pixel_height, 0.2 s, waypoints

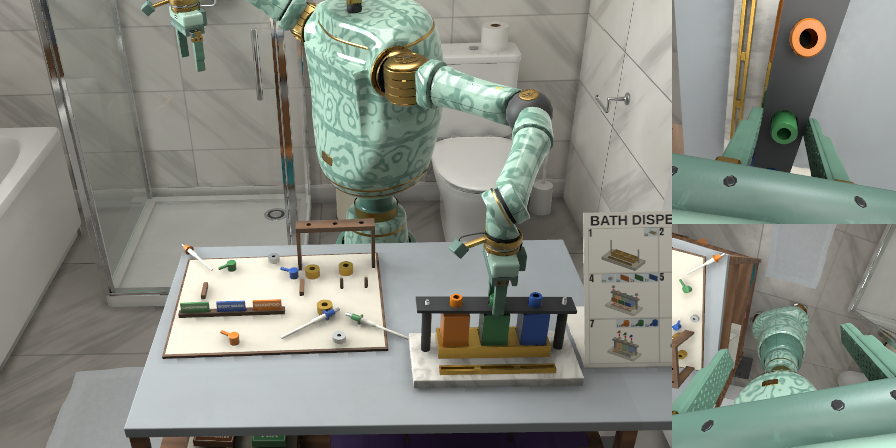R -369 613 1766, 0 100 0, -47 0 88, 110. L 275 892 1145, 0 100 0, 2 0 100, 43. Base. Camera 1032, -2 53 85, 100 3 0

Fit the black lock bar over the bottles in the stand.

R191058418500500500500 L495300138501499500510 B500500500
